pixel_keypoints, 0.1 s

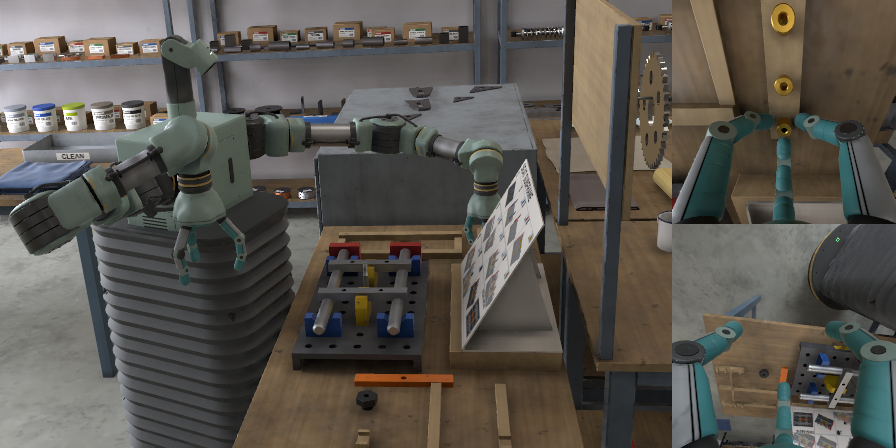R -240 76 1533, 7 93 36, 51 -34 79, 103, tips 0 -60 147, 52 30 146, -51 29 147. L 384 60 2129, 6 93 36, 93 -18 32, 28, tips 0 23 146, 19 -11 146, -19 -11 146. Base. Camera 867, -7 -93 -35

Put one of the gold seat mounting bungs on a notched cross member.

R362469500348580499391541501t500500500i500500500m500500500 L648469501656531501638538500t500501501i502499501m498499501 B500500500
